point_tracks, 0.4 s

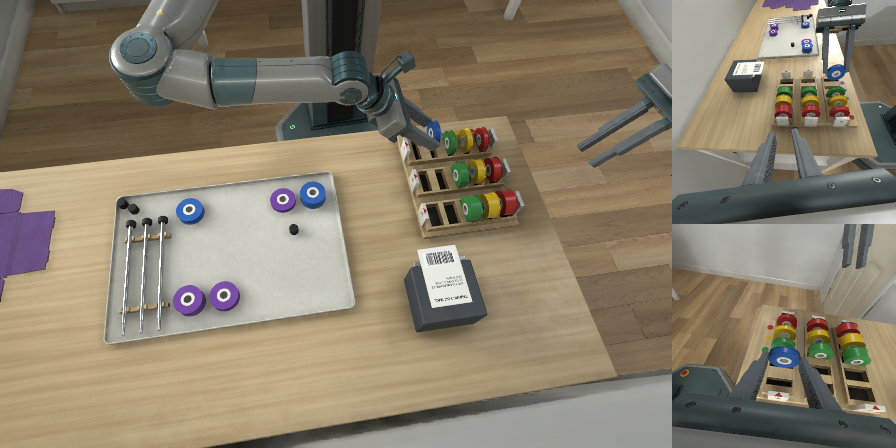R 202 -199 868, 70 21 69, 15 89 -42, 54. L 488 -136 761, -64 51 57, -32 -85 41, 28. Base. Camera 786, 2 -43 -90
0: (394.9, 109.8, 0.786)
1: (423.4, 118.6, 0.884)
2: (431.9, 145.7, 0.853)
10: (659.8, 109.8, 0.693)
11: (583.1, 142.4, 0.770)
12: (597.7, 162.1, 0.751)
base: (0.000, 0.000, 0.000)

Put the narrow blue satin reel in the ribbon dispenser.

0: (396.7, 116.6, 0.810)
1: (426.3, 125.3, 0.903)
2: (433.4, 148.3, 0.876)
